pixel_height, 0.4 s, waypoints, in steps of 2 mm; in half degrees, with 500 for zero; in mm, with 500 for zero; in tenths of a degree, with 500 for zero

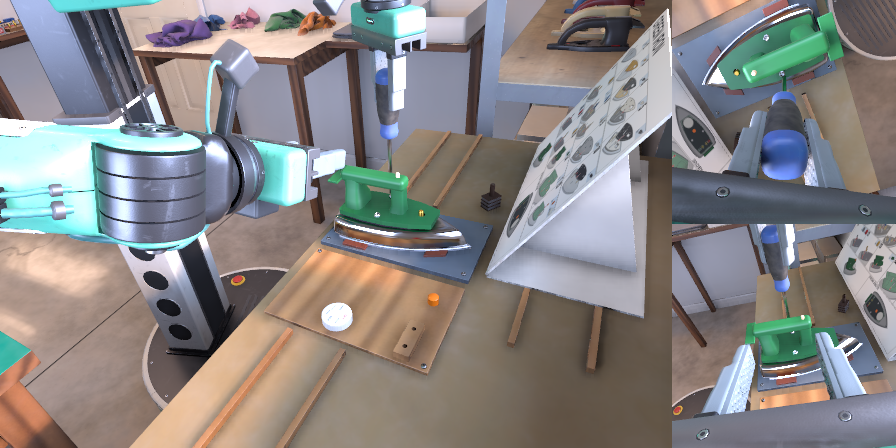R -51 222 442, 46 35 81, 87 1 -50, 52. L 51 231 621, -1 100 1, -46 -1 89, 29. Base. Camera 1254, -6 58 81, 99 11 0

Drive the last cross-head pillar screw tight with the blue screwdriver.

R311154516 L387096512501392500489 B500500500
